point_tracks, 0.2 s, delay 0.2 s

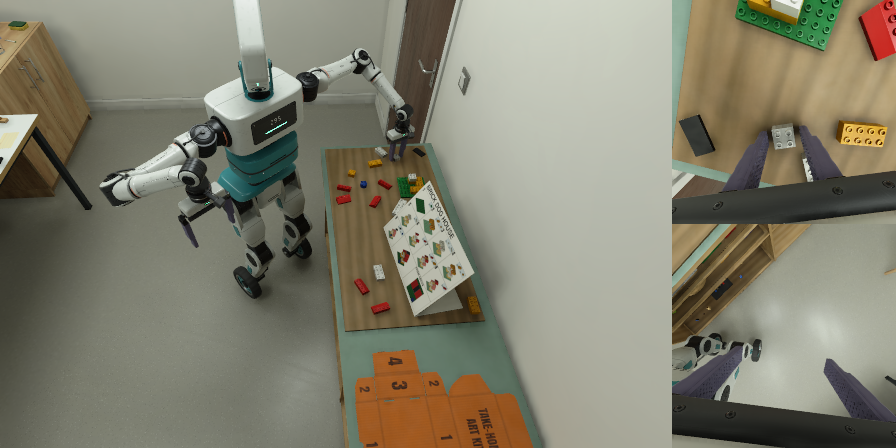R -392 21 1250, -3 62 78, -70 54 -46, 128. L 300 -338 1950, -3 62 79, -86 38 -33, 49. Base. Camera 1336, 3 -62 -78
0: (203.9, 205.0, 1.156)
1: (231.6, 217.2, 1.284)
2: (192.5, 242.8, 1.216)
10: (398.9, 136.2, 1.856)
11: (389.3, 157.5, 1.939)
12: (400.6, 153.1, 1.962)
base: (0.000, 0.000, 0.000)

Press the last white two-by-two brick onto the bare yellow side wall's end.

10: (399.0, 136.4, 1.857)
11: (393.5, 156.1, 1.948)
12: (396.7, 154.8, 1.954)
